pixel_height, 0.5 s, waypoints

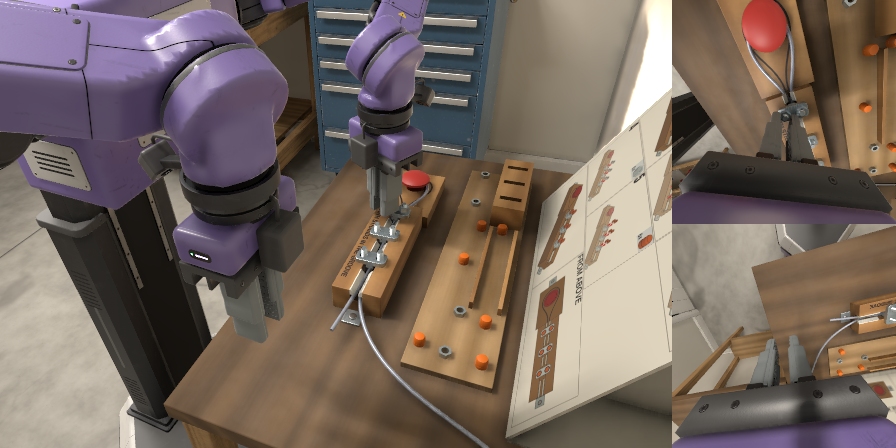R -85 329 307, 0 100 0, 43 0 90, 18. L 48 413 594, 0 100 0, 61 0 -79, 12. Base. Camera 472, -3 60 80, 100 5 0

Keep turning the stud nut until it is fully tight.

R258314143 L382200058500563500488 B500500500
